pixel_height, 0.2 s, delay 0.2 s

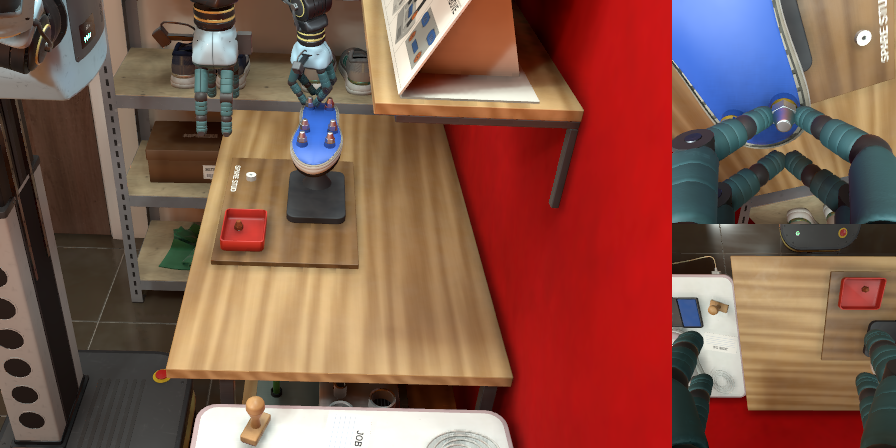R -159 521 1062, 0 100 0, -2 0 100, 112, tips 19 -66 131, 19 66 131, -19 66 131, -19 -66 131. L -19 704 1514, 5 99 13, -94 0 34, 12, tips 19 14 131, 19 -15 131, -19 -6 128, -19 7 128. Base. Camera 940, 3 57 82, 100 -5 0

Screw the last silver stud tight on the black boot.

R218107418500500500500 L305095236500399500515t500508500i500491500m500489502r500509502 B500500500
